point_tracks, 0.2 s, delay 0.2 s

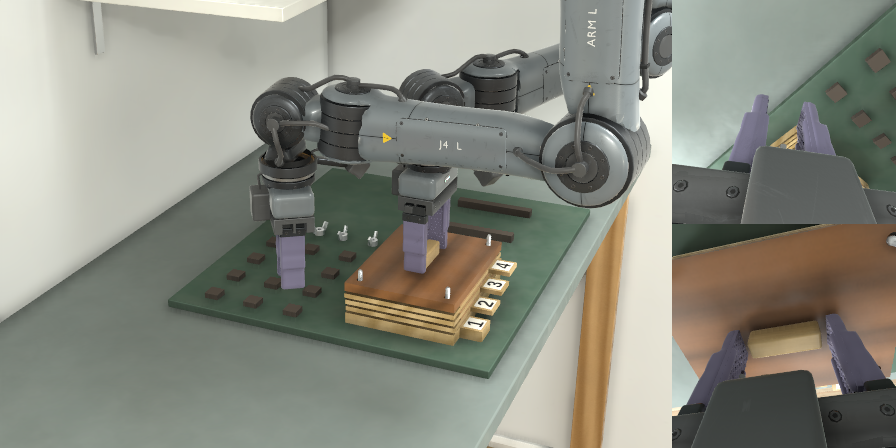R 120 35 1496, 0 91 41, 42 -37 83, 72. L -56 59 1391, 1 91 41, -17 -41 90, 28. Base. Camera 737, -1 -91 -41
0: (428.0, 165.7, 1.447)
1: (412.8, 263.2, 1.459)
2: (436.7, 236.2, 1.534)
10: (287.4, 181.3, 1.342)
11: (287.2, 262.2, 1.413)
12: (292.3, 279.4, 1.370)
base: (0.000, 0.000, 0.000)

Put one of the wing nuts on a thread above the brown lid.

0: (430.6, 135.2, 1.445)
1: (416.6, 233.2, 1.457)
2: (438.3, 207.1, 1.534)
10: (291.1, 180.0, 1.351)
11: (290.7, 260.5, 1.422)
12: (295.9, 277.5, 1.379)
